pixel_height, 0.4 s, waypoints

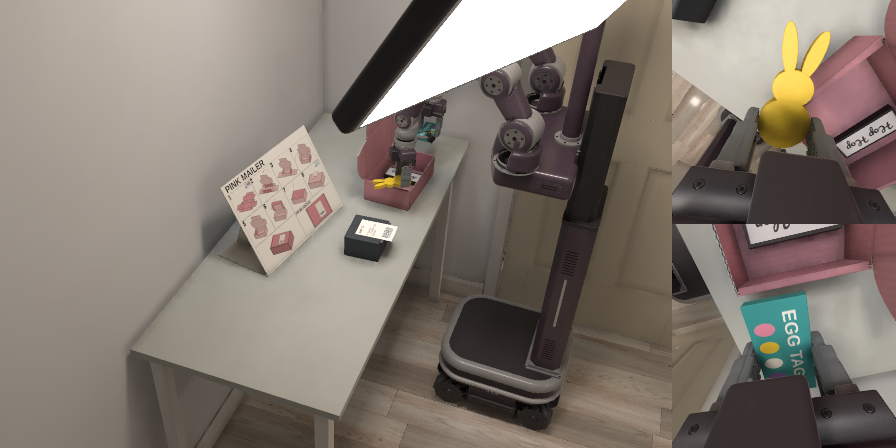R 330 1324 2270, -1 100 1, -90 -1 43, 56. L 217 1328 1976, -1 100 0, -20 0 98, 54. Base. Camera 1461, 0 61 79, 100 0 0

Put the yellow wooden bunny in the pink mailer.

R428130136500500500491 L404168120501560500491 B500500500
